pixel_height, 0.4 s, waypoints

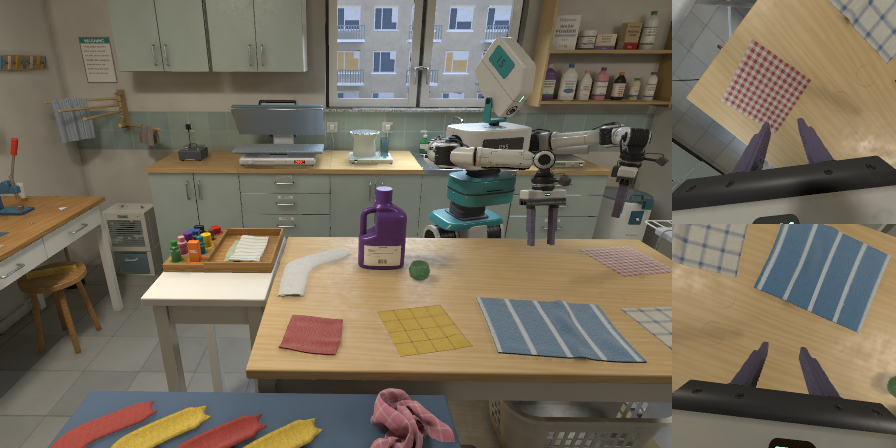R 656 532 1192, 3 97 -23, -99 0 -14, 57. L 994 489 1354, 0 100 -1, -63 -1 -77, 51. Base. Camera 681, 0 37 93, 100 0 0

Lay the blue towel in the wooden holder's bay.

R540281072485526500503 L616211192 B500500500
